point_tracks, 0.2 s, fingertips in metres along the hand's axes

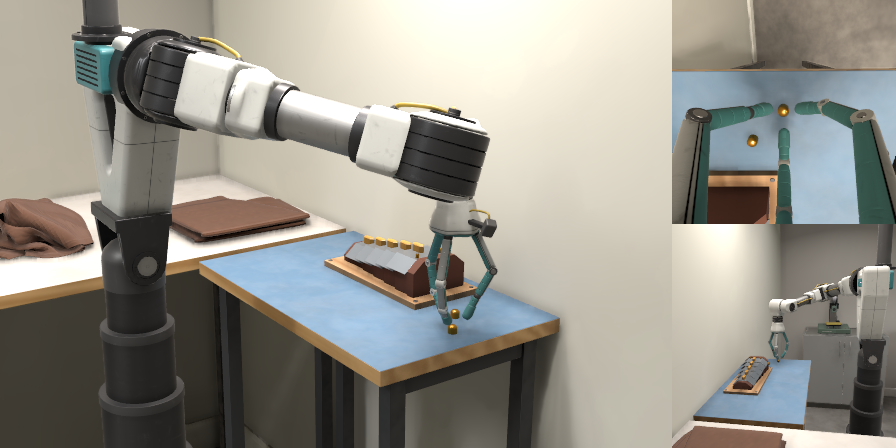R 196 150 1609, 1 96 29, -100 2 -5, 32, tips 0 -23 199, 19 11 199, -19 11 200. Camera 1486, -1 -96 -28
0: (453.7, 244.4, 1.575)
1: (467.0, 312.1, 1.611)
2: (436.4, 312.9, 1.608)
3 thumb: (0.000, -0.023, 0.199)
4 index: (0.019, 0.011, 0.199)
5 middle: (-0.019, 0.011, 0.200)

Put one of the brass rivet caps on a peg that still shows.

0: (453.1, 249.0, 1.578)
1: (466.4, 316.5, 1.614)
2: (435.9, 317.4, 1.611)
3 thumb: (0.000, -0.022, 0.199)
5 middle: (-0.019, 0.011, 0.199)
